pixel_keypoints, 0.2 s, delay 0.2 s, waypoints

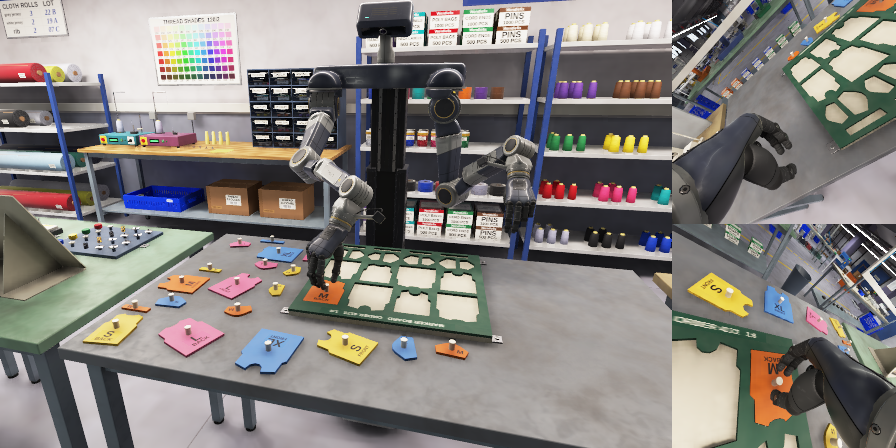R -22 142 1012, -2 95 33, -70 22 -68, 28, tips 15 25 125, 24 68 125, 7 68 126, -10 40 66, -22 38 59. L 502 7 1168, 1 94 33, 26 -32 91, 21, tips 15 -28 125, 23 -65 125, 6 -65 125, -10 -41 66, -21 -39 60. Base. Camera 513, -1 -94 -33

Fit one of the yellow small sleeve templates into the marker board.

R482502497490564500473574495t500499500i500501500m500501500r500500500l500500500 L677442500670498503672507497t500499499i500501500m500501500r500500500l501500500 B500500500
